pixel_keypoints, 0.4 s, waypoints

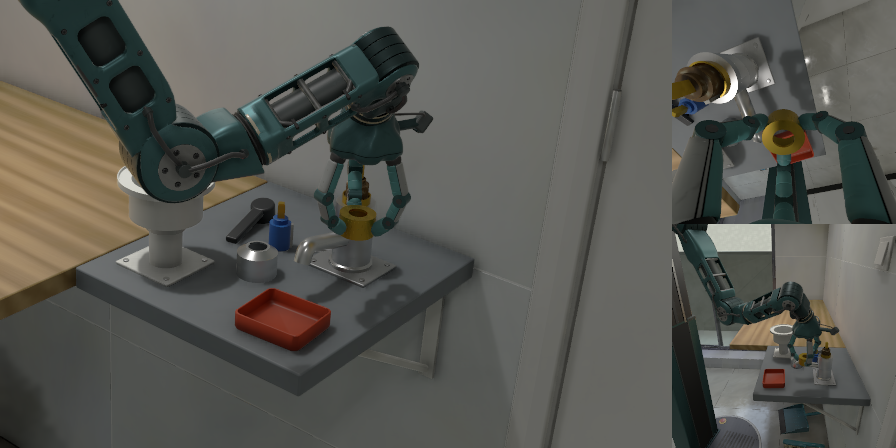R 27 -6 1432, -8 90 43, 10 44 -89, 39, tips 0 -29 151, 24 14 152, -23 14 151. Base. Camera 1606, 8 -90 -43

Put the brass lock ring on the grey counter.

R523447511517561506512585516t500528486i460477470m539478471 B500500500
